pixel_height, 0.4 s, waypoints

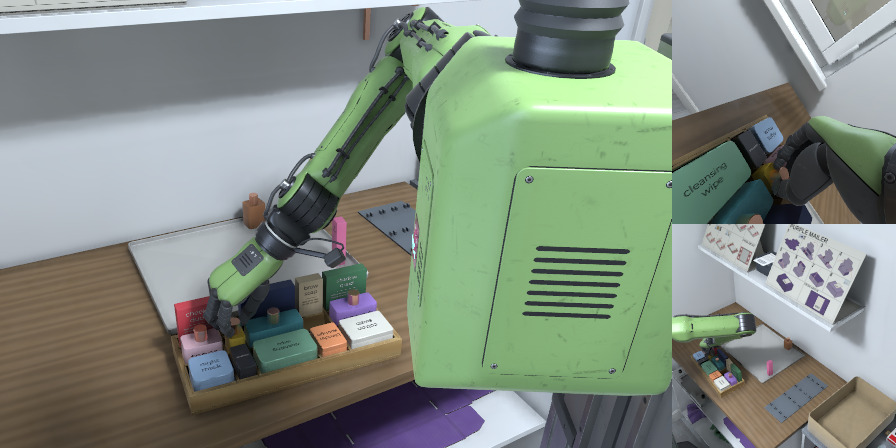R -142 584 749, -21 95 23, -76 -1 -65, 11, tips 15 33 124, 25 59 125, 6 58 125, -10 41 58. Base. Camera 662, 1 48 88, 100 -2 0

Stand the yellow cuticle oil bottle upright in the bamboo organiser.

R233320080500503500489t501514495i498491497m500493497r500502498 B500500500
